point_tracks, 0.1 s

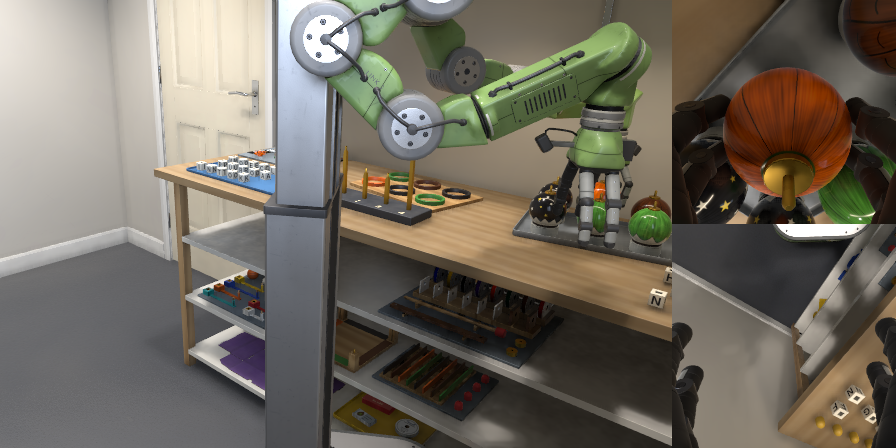R 391 -3 881, -4 94 33, 12 -32 94, 126, tips 18 -74 147, 18 74 147, -18 74 147, -18 -74 147. L 699 -71 1459, -4 94 33, 28 33 -90, 79, tips 19 50 147, 18 -45 146, -18 -45 147, -18 50 146. Base. Camera 478, 4 -94 -33
0: (595.5, 146.5, 0.842)
1: (595.8, 237.1, 0.813)
2: (568.1, 207.7, 0.950)
3: (0.018, -0.074, 0.147)
4: (0.018, 0.074, 0.147)
5: (-0.018, 0.074, 0.147)
6: (-0.018, -0.074, 0.147)
10: (610.1, 150.8, 1.419)
11: (614.9, 201.3, 1.414)
12: (587.8, 190.6, 1.504)
13: (0.019, 0.050, 0.147)
14: (0.018, -0.045, 0.146)
15: (-0.018, -0.045, 0.147)
16: (-0.018, 0.050, 0.146)
base: (0.000, 0.000, 0.000)

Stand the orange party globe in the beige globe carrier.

0: (595.0, 146.4, 0.842)
1: (595.4, 237.0, 0.813)
2: (567.8, 207.5, 0.950)
10: (606.6, 129.9, 1.415)
11: (610.2, 179.6, 1.416)
12: (585.8, 171.9, 1.491)
13: (0.018, 0.042, 0.147)
14: (0.018, -0.028, 0.145)
15: (-0.018, -0.027, 0.145)
16: (-0.018, 0.028, 0.145)
